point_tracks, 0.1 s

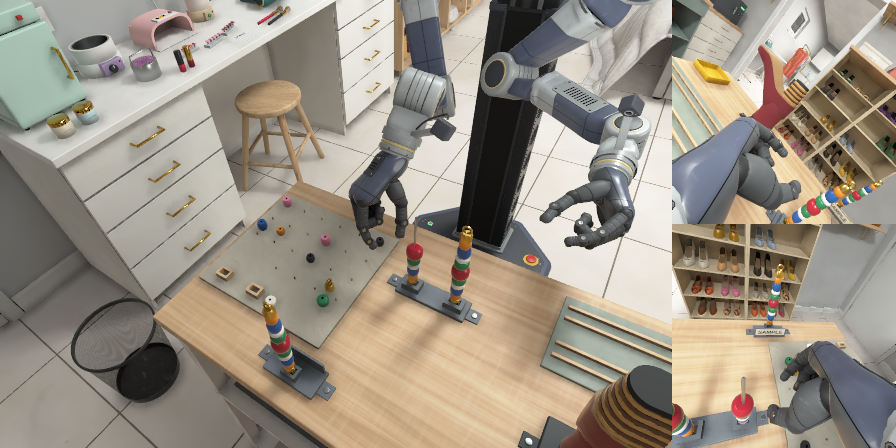R 83 21 719, 24 88 41, -91 35 -23, 21, tips 15 21 125, 15 72 126, 6 44 74, -10 40 66, -21 39 60. L 330 6 624, -91 41 -4, -32 -65 68, 21, tips 16 -21 125, 15 -72 125, 7 -44 74, -10 -40 66, -22 -39 60. Base. Camera 652, -9 -70 -71
0: (369.6, 168.9, 0.670)
1: (395.2, 230.9, 0.723)
2: (373.6, 239.8, 0.714)
3: (0.015, 0.021, 0.125)
4: (0.015, 0.072, 0.126)
5: (0.006, 0.044, 0.074)
6: (-0.010, 0.040, 0.066)
7: (-0.021, 0.039, 0.060)
10: (633.4, 193.7, 0.628)
11: (551.4, 218.2, 0.638)
12: (570.7, 236.8, 0.610)
13: (0.016, -0.021, 0.125)
14: (0.015, -0.072, 0.125)
15: (0.007, -0.044, 0.074)
16: (-0.010, -0.040, 0.066)
17: (-0.022, -0.039, 0.060)
base: (0.000, 0.000, 0.000)

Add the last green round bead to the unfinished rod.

0: (354.4, 179.5, 0.672)
1: (377.8, 243.3, 0.722)
2: (354.6, 249.5, 0.717)
3: (0.015, 0.022, 0.124)
4: (0.015, 0.072, 0.125)
7: (-0.021, 0.039, 0.059)
10: (633.6, 194.0, 0.628)
11: (551.4, 218.5, 0.638)
12: (570.9, 237.3, 0.610)
14: (0.015, -0.071, 0.125)
15: (0.007, -0.044, 0.073)
17: (-0.021, -0.039, 0.060)
